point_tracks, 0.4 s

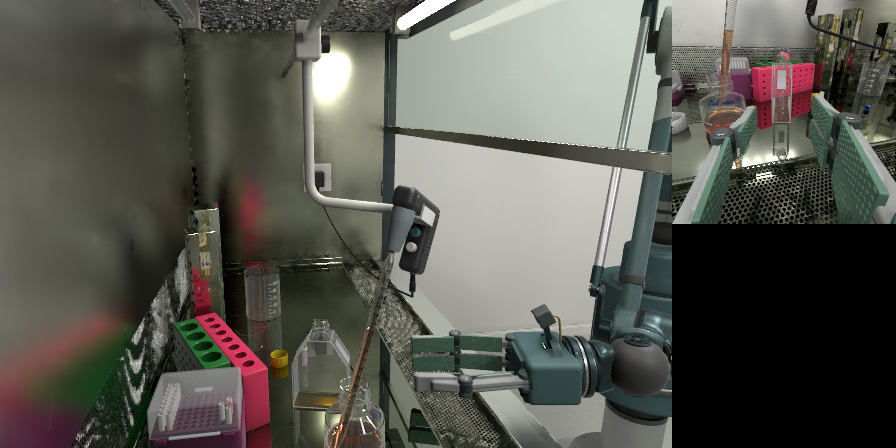R 144 224 722, -99 5 13, 12 -23 97, 72. Camera 458, -1 -97 -23
0: (506.3, 365.4, 0.706)
1: (429.1, 382.4, 0.677)
2: (424.7, 351.1, 0.766)

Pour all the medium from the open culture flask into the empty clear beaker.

0: (474.8, 367.2, 0.713)
1: (397.6, 385.1, 0.682)
2: (395.8, 353.6, 0.771)
